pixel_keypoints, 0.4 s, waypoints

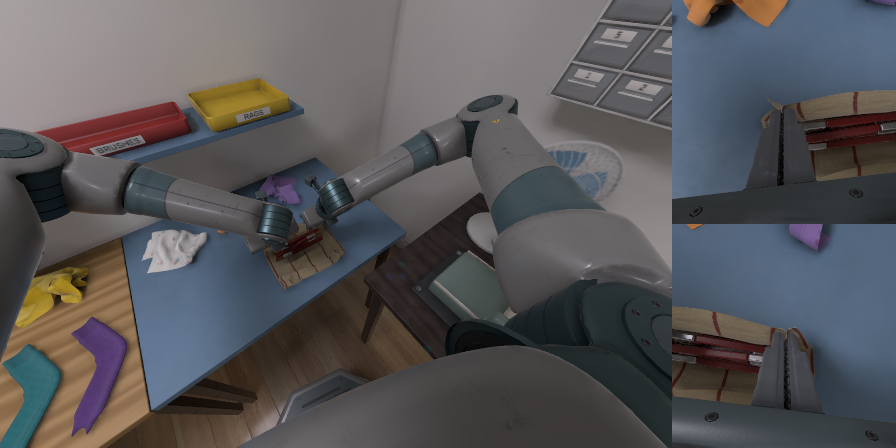R -74 -5 762, -30 22 93, 82 -44 37, 2. L -203 57 704, -29 23 93, 83 -43 36, 2. Base. Head -23 49. Camera 650, 0 -65 -76

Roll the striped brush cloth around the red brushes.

R493499495476506492484499497 L443535493439531491435534495 B500500500
